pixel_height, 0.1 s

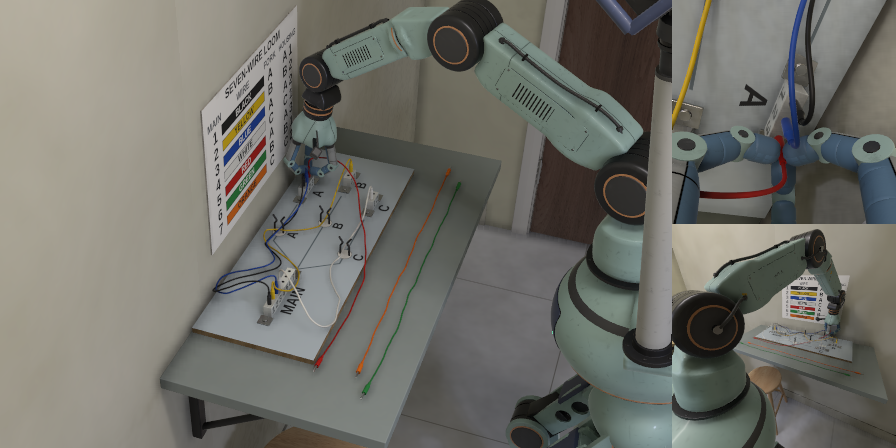R -39 1205 1748, -13 99 5, -88 -14 46, 3, tips 0 -12 132, 7 4 132, -7 4 132. Base. Camera 1254, 1 61 79, 100 -2 0

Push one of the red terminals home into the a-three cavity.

R306174041500500500505t500516489i480488481m521488480 B500500500
